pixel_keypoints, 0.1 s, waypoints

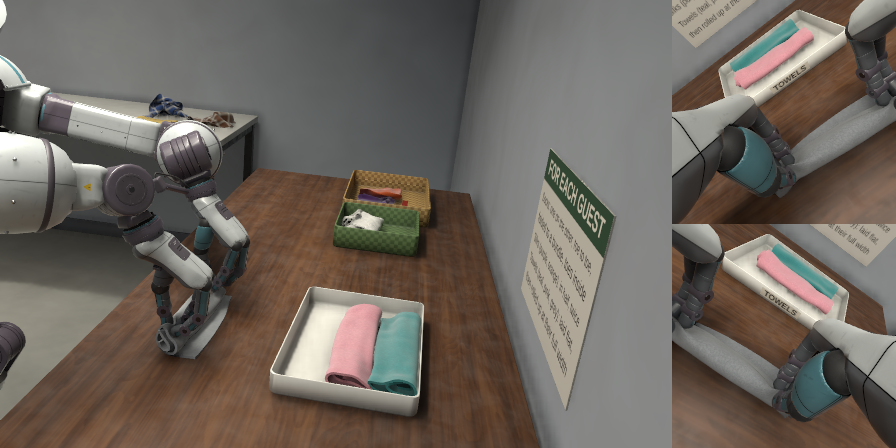R -278 169 1095, -25 89 37, 96 27 -1, 2, tips 22 43 154, 30 66 155, 6 65 155. L -246 112 1263, -26 91 32, -94 -32 14, 2, tips 22 -44 154, 30 -66 155, 6 -66 154. Base. Camera 1402, 9 -94 -33

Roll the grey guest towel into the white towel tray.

R361556497340640499349645499t501515495i499490496m500494497 L398503499377580498384584499t501484495i500510496m500505498 B500500500
